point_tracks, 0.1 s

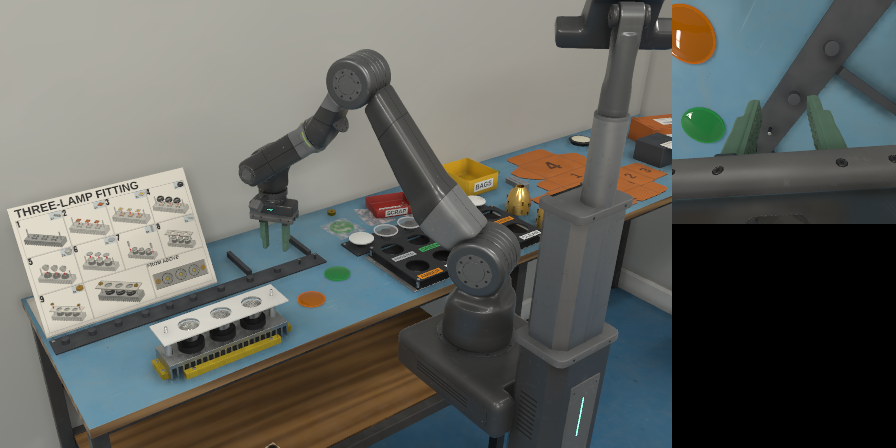R -150 50 1805, 1 89 45, -95 -13 28, 42. Base. Camera 975, -1 -89 -46
0: (272.6, 199.5, 1.750)
1: (286.4, 245.0, 1.796)
2: (263.3, 241.5, 1.813)
base: (0.000, 0.000, 0.000)

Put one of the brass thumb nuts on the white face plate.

0: (283.0, 192.4, 1.805)
1: (296.5, 235.7, 1.857)
2: (272.8, 234.0, 1.865)
